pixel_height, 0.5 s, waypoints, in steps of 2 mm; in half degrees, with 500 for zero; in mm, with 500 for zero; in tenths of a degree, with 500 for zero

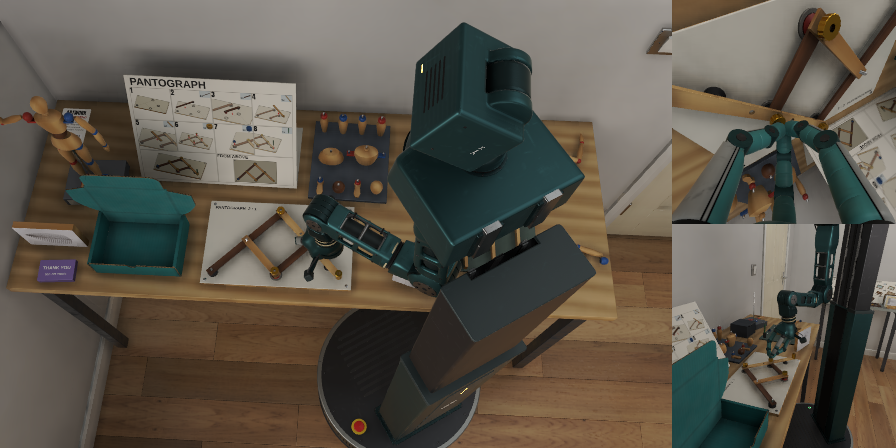R -71 1458 603, -32 87 38, -55 -50 67, 0, tips 0 -6 152, 7 4 154, -8 4 154. Base. Camera 2328, 0 92 40, 100 0 0

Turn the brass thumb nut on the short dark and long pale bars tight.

R309237435502373499500t500502498i494496496m506497496 B500500500
